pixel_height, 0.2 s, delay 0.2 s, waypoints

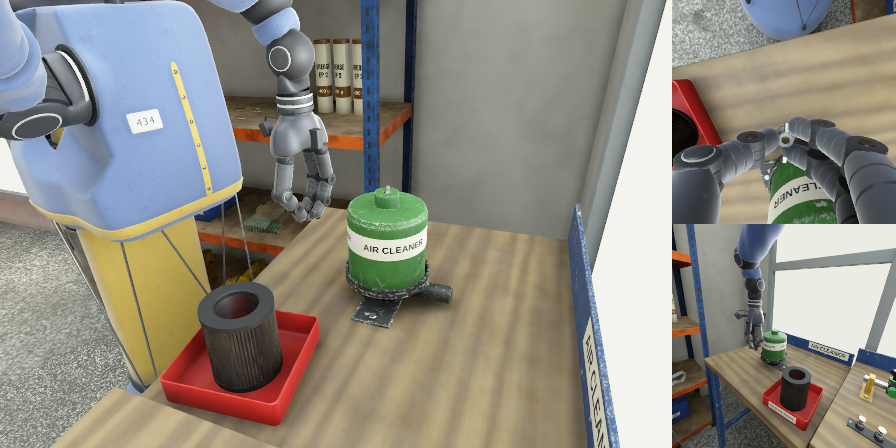R -73 341 718, 1 100 0, 63 0 78, 6, tips 0 -16 176, 15 12 178, -15 12 178. Base. Camera 505, -2 46 89, 100 5 0

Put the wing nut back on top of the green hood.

R329169243500500501494t500507498i500496499m500494498
